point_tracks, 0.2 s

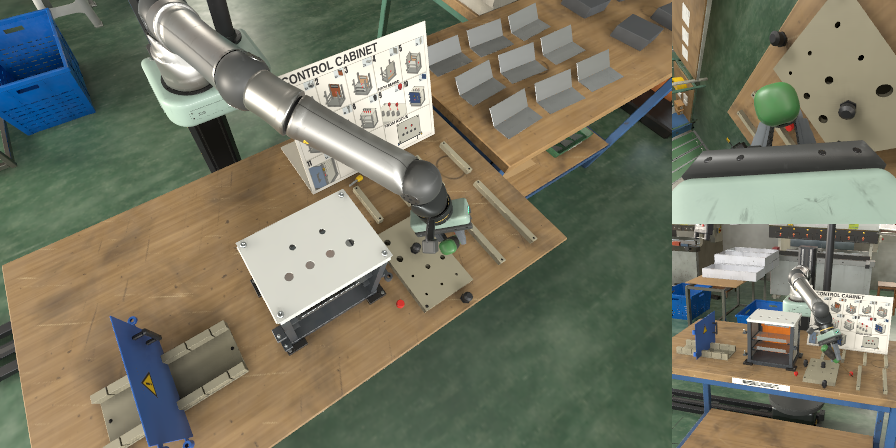R 261 35 738, 52 48 71, -85 18 50, 27. Base. Camera 750, 2 -47 -88
0: (435.8, 211.2, 0.653)
1: (463.4, 236.9, 0.726)
2: (441.7, 240.1, 0.750)
base: (0.000, 0.000, 0.000)

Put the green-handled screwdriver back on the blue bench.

0: (435.9, 211.2, 0.653)
1: (457.1, 237.9, 0.732)
2: (447.9, 239.3, 0.742)
